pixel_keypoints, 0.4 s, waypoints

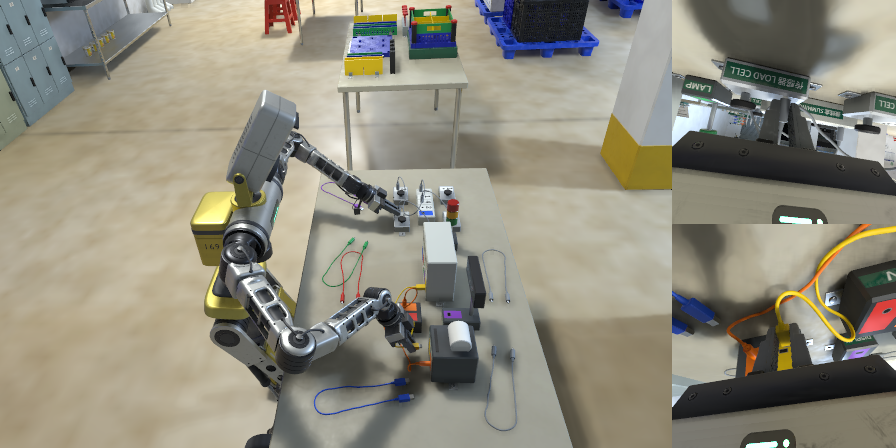R 216 348 1445, 51 71 49, 8 -61 79, 16. L 237 -51 1966, 84 47 27, 8 -61 79, 13. Base. Camera 1208, -7 -80 -60

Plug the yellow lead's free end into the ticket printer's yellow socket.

R558643497577684502576676493 L534460504558480502558486507 B500500500
